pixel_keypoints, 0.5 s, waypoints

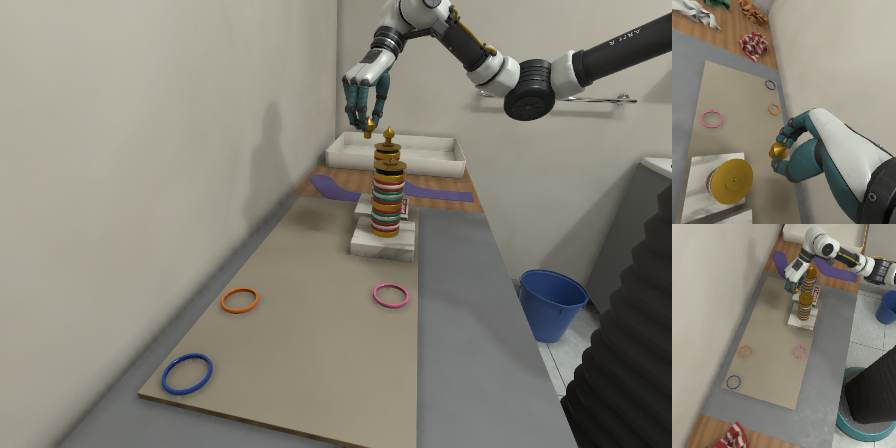R 66 -208 697, -2 89 46, -71 31 -63, 22, tips 16 28 124, 24 66 125, 6 65 125, -10 43 56, -22 41 51. Base. Camera 438, 2 -89 -45

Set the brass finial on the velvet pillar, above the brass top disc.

R558260530555352524552354531t501518494i498489497m500493497r500500500l501499501 B500500500
